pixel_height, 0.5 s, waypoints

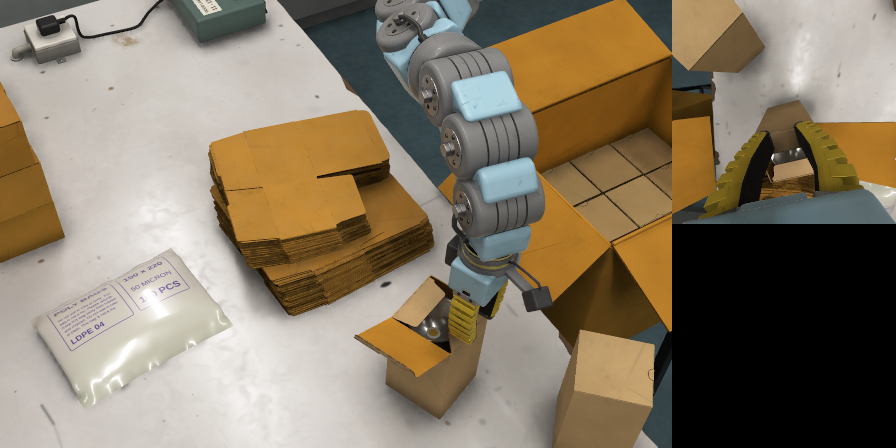R 178 950 691, 0 100 0, -62 -1 -79, 31. Base. Camera 1139, 0 74 67, 100 0 0

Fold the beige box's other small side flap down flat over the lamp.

R440313166501500500499 B500500500
